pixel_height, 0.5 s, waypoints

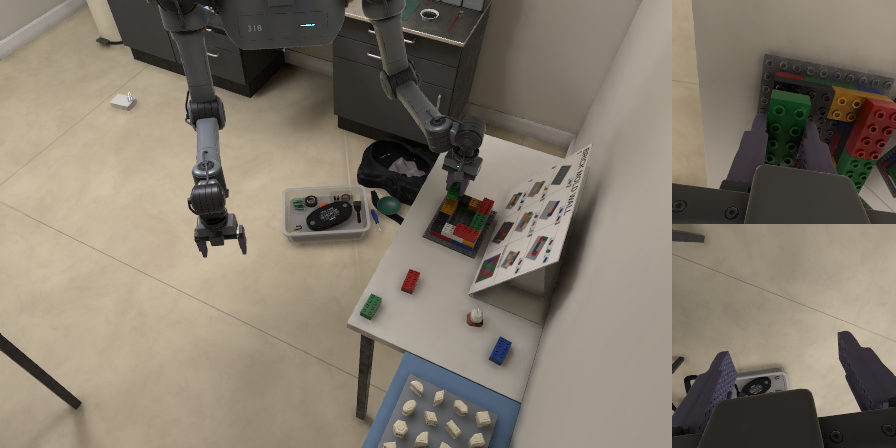R -313 1116 792, 0 100 0, -100 0 -9, 94. L 337 1100 995, 0 100 0, 87 0 -50, 30. Base. Camera 1193, -1 79 62, 100 1 0

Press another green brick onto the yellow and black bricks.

R223248077 L453193067500500500470 B500500500
